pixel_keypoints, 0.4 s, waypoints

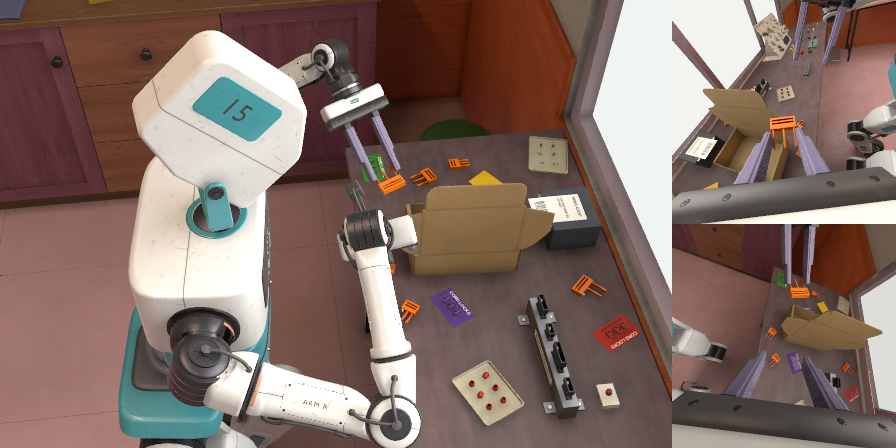R 101 46 1676, 21 14 97, 95 -26 -17, 66. L 97 -109 1842, 42 91 4, -89 42 -20, 43. Base. Camera 2339, -1 -65 -76

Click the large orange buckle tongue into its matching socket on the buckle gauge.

R543521501531543501575524501 L535382463539473455566462446
